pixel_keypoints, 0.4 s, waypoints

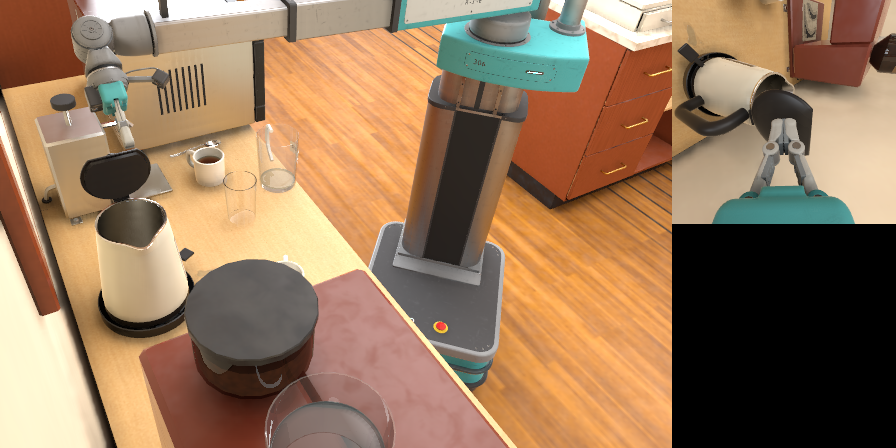R -361 -144 1038, 36 93 -12, 34 -24 -91, 0. Camera 908, 6 -75 -66

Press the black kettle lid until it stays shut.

R285328448306432466307430466
